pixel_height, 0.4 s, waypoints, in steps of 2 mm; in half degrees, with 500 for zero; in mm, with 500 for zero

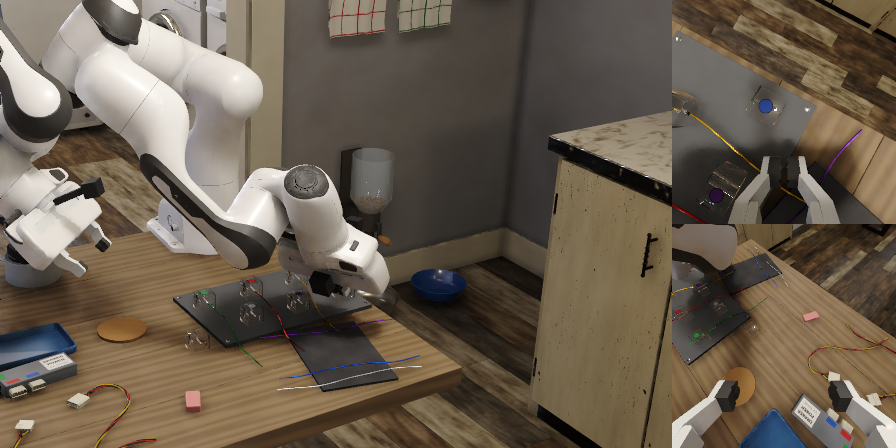R -352 751 1580, 75 64 -15, -19 -1 -98, 80. L 40 887 1772, 22 87 44, 89 0 -46, 5. Camera 1823, 2 40 92, 100 -4 0

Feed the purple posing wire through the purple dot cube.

R089254536 L355300463501549499502
